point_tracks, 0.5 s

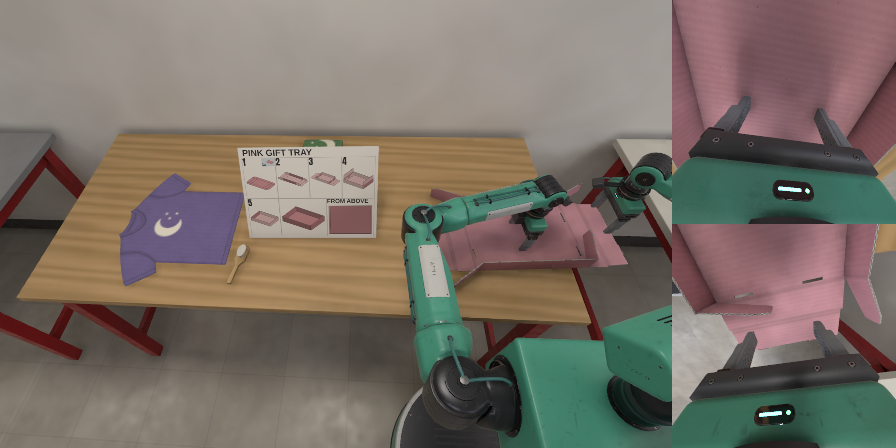R 804 -22 1062, 4 54 84, 0 -84 54, 84. L 585 32 1131, 4 58 81, 1 82 -58, 95. Base. Camera 1777, -4 -58 -81
0: (627.7, 191.3, 0.961)
1: (608.9, 230.6, 1.034)
2: (594.6, 201.9, 1.090)
10: (532.9, 210.2, 1.033)
11: (522.9, 248.3, 1.098)
12: (511.7, 218.4, 1.165)
base: (0.000, 0.000, 0.000)

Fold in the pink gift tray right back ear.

0: (614.7, 172.5, 1.004)
1: (597.1, 209.2, 1.078)
2: (586.6, 190.5, 1.123)
10: (531.2, 214.0, 1.045)
11: (521.3, 251.5, 1.109)
12: (510.3, 221.7, 1.177)
